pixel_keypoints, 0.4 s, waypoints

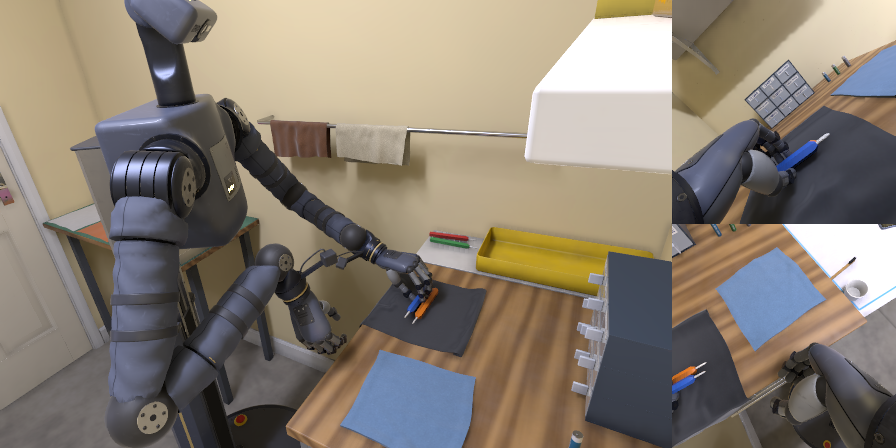R 5 223 863, 45 33 83, 19 87 -45, 30, tips 14 24 124, 21 69 125, 4 70 125, -13 70 122, -28 71 109. L 202 179 983, 51 86 9, -63 29 72, 14, tips 15 -31 124, 21 -60 126, 4 -60 125, -12 -58 122, -28 -55 109. Base. Camera 768, -8 -89 -44

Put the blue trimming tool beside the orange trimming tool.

R474641500499633502503671498t500501500i500500500m500500500r500500500l500500500 L557545499574608503587604496t500505500i500495500m500495500r500495500l500495500 B500500500
